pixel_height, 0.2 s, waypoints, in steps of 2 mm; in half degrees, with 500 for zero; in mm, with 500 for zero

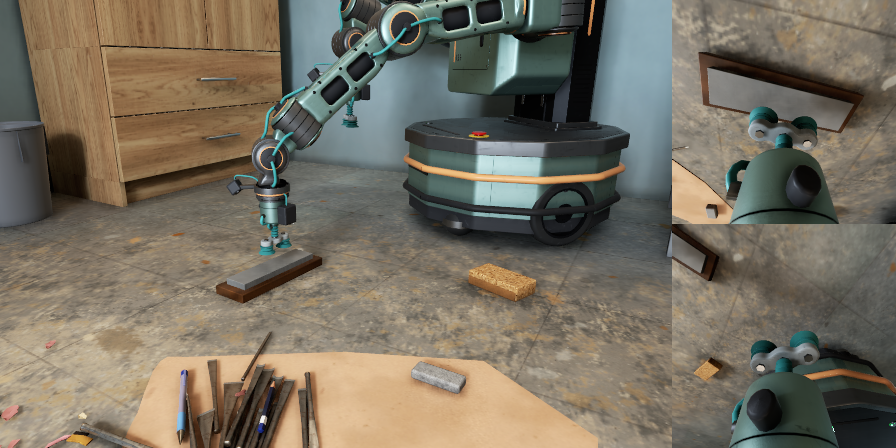R 33 134 1232, 0 100 0, -21 0 98, 40. L -126 345 938, 0 100 1, 61 -1 80, 40. Camera 411, 0 30 95, 100 1 0

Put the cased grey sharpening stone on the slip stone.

R349125138 L274250030499500501460
